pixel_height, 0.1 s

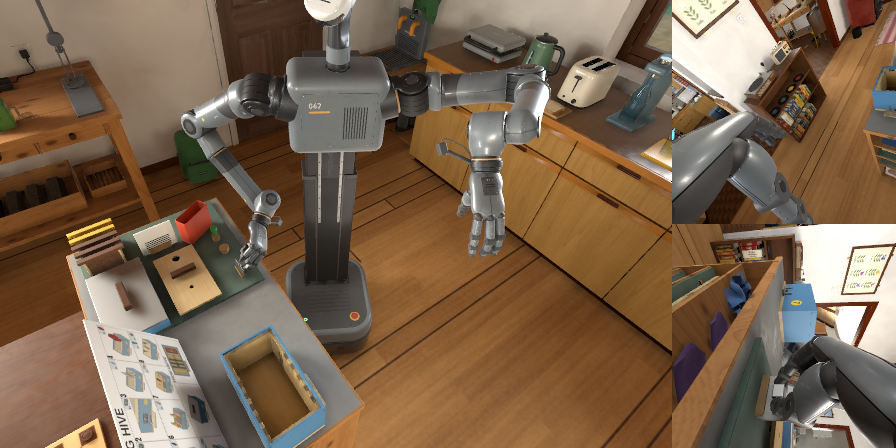R -265 1042 799, -64 62 -46, 43 -21 -88, 4, tips 16 30 123, 25 59 125, 6 44 72, -13 40 64. L 320 644 599, 0 100 0, -9 0 100, 96, tips 17 13 122, 29 -106 123, 6 -107 125, -18 -107 121. Base. Camera 1088, 3 73 69, 100 -3 0

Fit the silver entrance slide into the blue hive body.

R243261052500500500496t501511497i499490497m500500497r500500497 L469230444
